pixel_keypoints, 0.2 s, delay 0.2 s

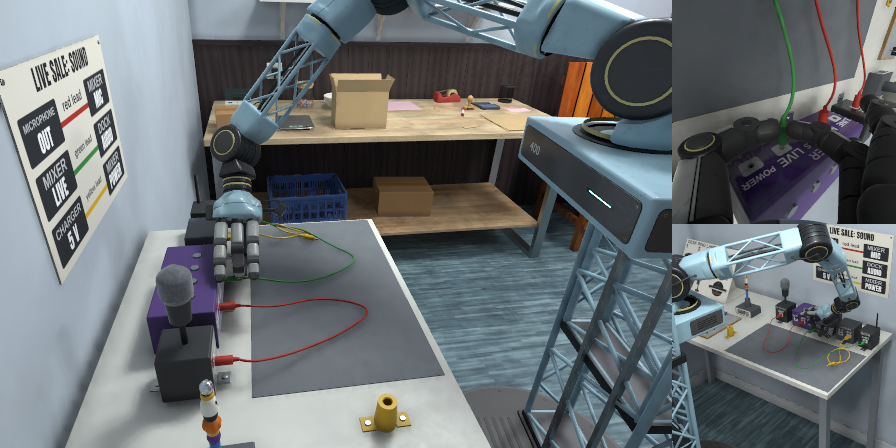R -196 106 905, 8 98 -21, 15 -21 -97, 4, tips 0 -15 159, 30 95 176, 0 12 161, -30 95 176. Base. Camera 572, 3 -88 -48

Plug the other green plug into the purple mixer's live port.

R397491499399577495398576502t500520484i500500500m500471479r500500500 B500500500
